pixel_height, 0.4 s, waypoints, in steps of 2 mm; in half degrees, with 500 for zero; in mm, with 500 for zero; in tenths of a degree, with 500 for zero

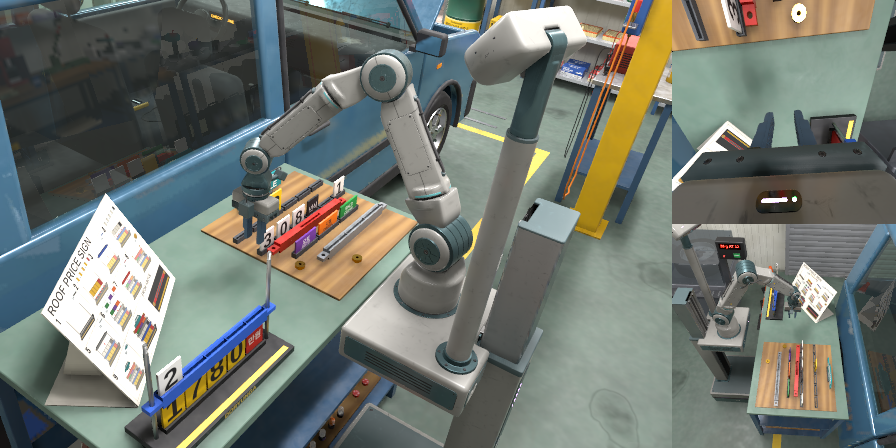R -126 879 1205, -2 100 -2, 84 0 -55, 28. Base. Camera 1905, 5 56 82, 100 -9 0

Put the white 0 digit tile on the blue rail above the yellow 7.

R272212500502499499500
